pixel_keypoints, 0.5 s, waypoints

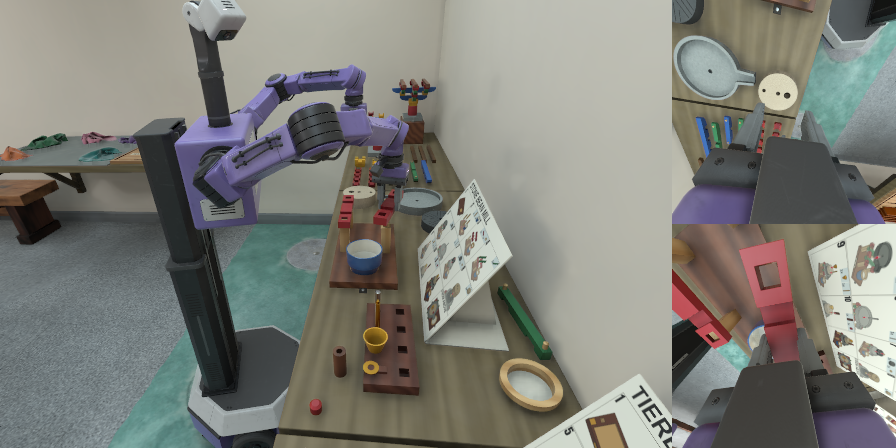R 157 -56 1034, 4 89 46, 93 14 -35, 37. L 71 -329 1344, 5 88 48, -99 -1 12, 54. Base. Camera 1434, -4 -88 -47

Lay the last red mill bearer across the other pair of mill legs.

R549408608542461596557462610 L517321501508370500527370500 B500500500
